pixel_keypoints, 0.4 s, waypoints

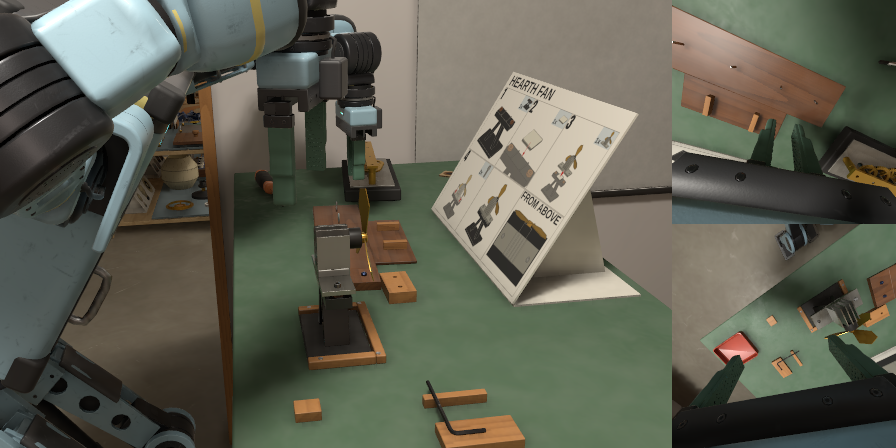R -34 -50 679, 1 94 34, 21 -34 92, 110. L 36 -96 1237, 2 94 34, -24 -32 92, 22. Base. Camera 440, -2 -94 -34

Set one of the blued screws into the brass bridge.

R461240500 L511337420516437423509448421
